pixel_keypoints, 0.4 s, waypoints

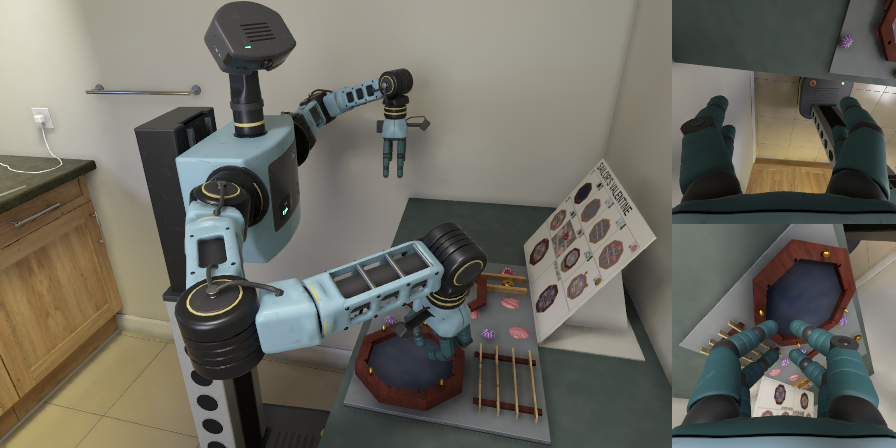R 165 194 784, 5 69 72, -59 -56 58, 11, tips 19 -14 131, 19 14 131, -19 13 131, -19 -13 131. L 162 -164 1311, 4 89 45, -18 45 -88, 112, tips 19 66 131, 19 -66 131, -19 -66 131, -19 66 131. Base. Camera 662, -4 -90 -44

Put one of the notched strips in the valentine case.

R648574567648661534627653525t500500500i500500500m500500500r500500500 L558346501555423501559399501 B500500500
